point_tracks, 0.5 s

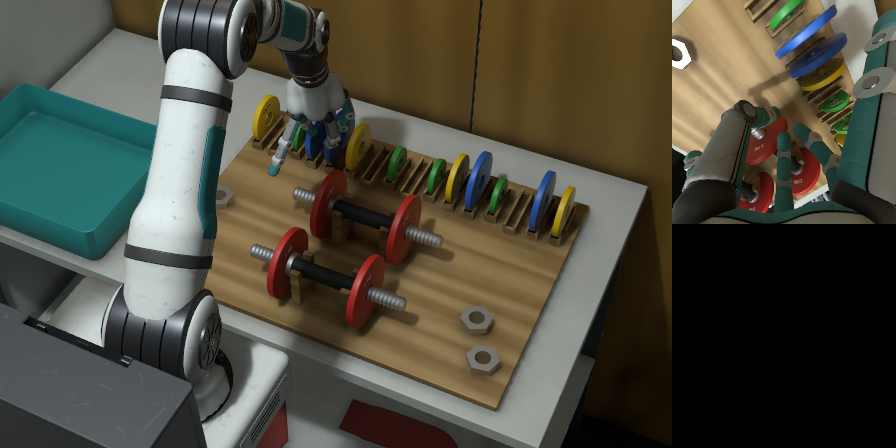R -23 -159 1771, 12 55 82, 89 30 -33, 23, tips 0 -19 146, 113 -37 129, 11 16 146, -11 15 146, -113 -37 129. Base. Camera 1354, -3 -69 -73
0: (312.6, 86.4, 1.673)
1: (311.2, 128.8, 1.779)
2: (332.9, 135.5, 1.764)
3: (0.000, -0.019, 0.146)
4: (0.113, -0.037, 0.129)
5: (0.011, 0.016, 0.146)
6: (-0.011, 0.015, 0.146)
7: (-0.113, -0.037, 0.129)
base: (0.000, 0.000, 0.000)

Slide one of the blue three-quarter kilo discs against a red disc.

0: (328.8, 59.9, 1.752)
1: (326.8, 100.8, 1.860)
2: (347.5, 107.2, 1.846)
